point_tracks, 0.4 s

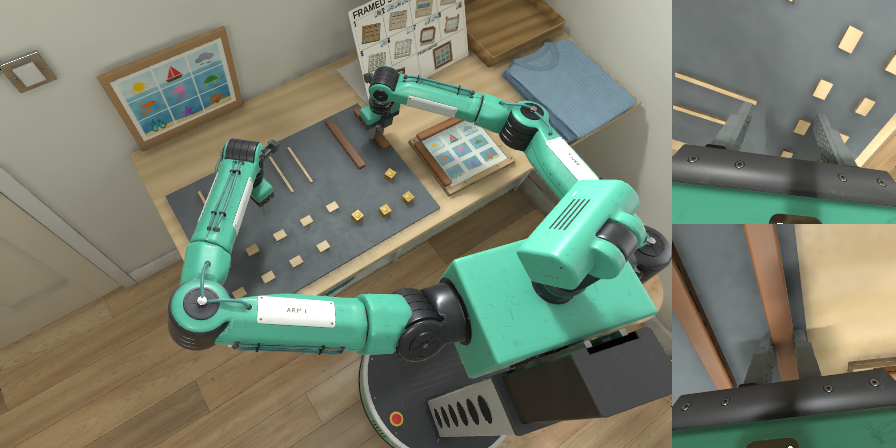R 122 -279 1405, -3 42 91, 85 -47 25, 23. L -204 -58 1189, -2 42 91, 69 66 -29, 70. Base. Camera 1188, 3 -42 -91
0: (379.6, 105.3, 1.297)
1: (369.2, 134.2, 1.400)
2: (380.9, 128.1, 1.411)
10: (248.8, 176.4, 1.080)
11: (267.0, 211.7, 1.176)
12: (244.6, 189.3, 1.202)
base: (0.000, 0.000, 0.000)

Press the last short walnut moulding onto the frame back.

0: (404.0, 95.9, 1.258)
1: (392.5, 125.5, 1.363)
2: (402.2, 120.6, 1.371)
10: (248.8, 176.4, 1.080)
11: (267.0, 211.7, 1.175)
12: (244.6, 189.3, 1.202)
